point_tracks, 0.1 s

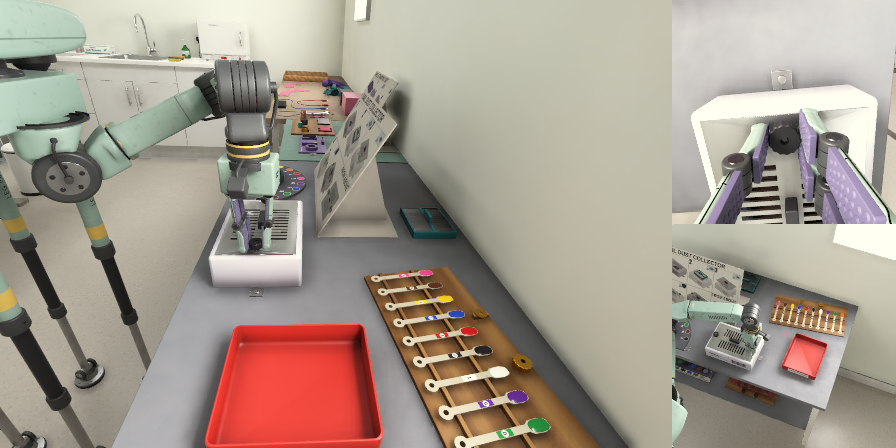R -140 24 581, -5 87 50, -100 -5 -1, 23. Base. Camera 415, 5 -87 -50
0: (249.4, 172.0, 0.522)
1: (267.2, 237.5, 0.582)
2: (242.3, 236.3, 0.581)
base: (0.000, 0.000, 0.000)

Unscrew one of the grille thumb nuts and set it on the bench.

0: (248.9, 170.5, 0.522)
1: (263.8, 233.5, 0.589)
2: (244.3, 237.5, 0.575)
